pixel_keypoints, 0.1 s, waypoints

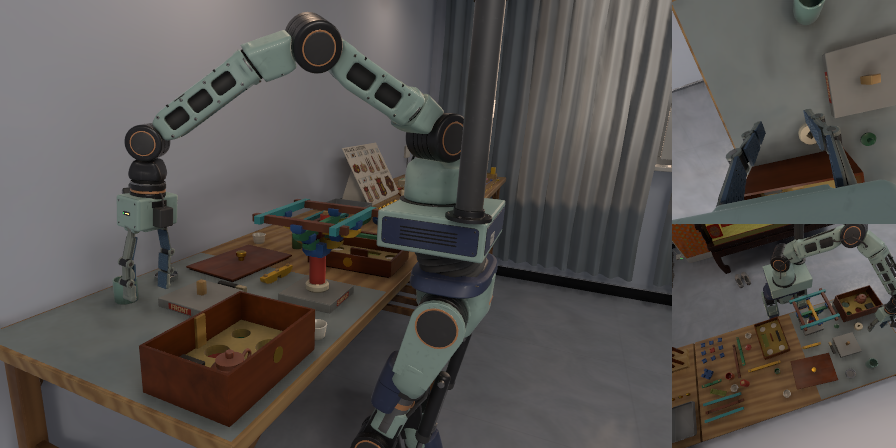R -374 119 927, -11 96 25, 46 -17 87, 70. Base. Camera 1273, 3 -97 -25

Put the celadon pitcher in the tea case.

R302496560282587562321567561 B500500500
